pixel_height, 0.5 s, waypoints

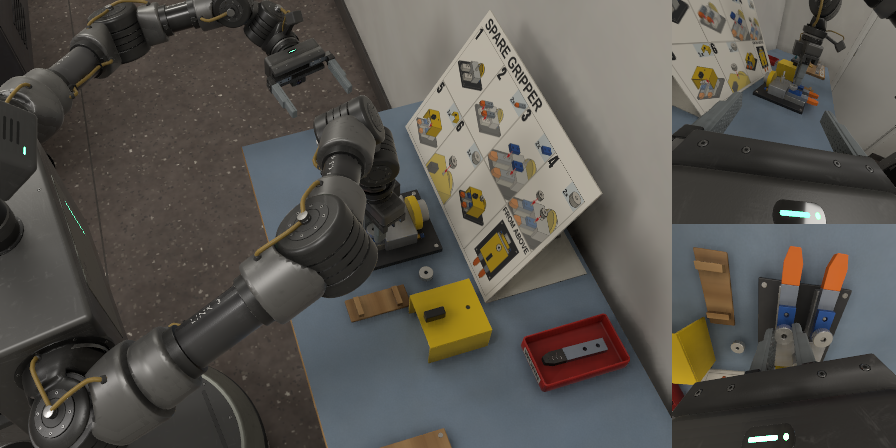R 13 1122 721, 0 100 0, -60 0 80, 24. L -82 1068 985, 51 12 -85, -85 -5 -52, 110. Base. Camera 1190, -4 84 55, 100 5 0

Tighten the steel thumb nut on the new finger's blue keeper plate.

R373228069500500500515 L319097122 B500500500
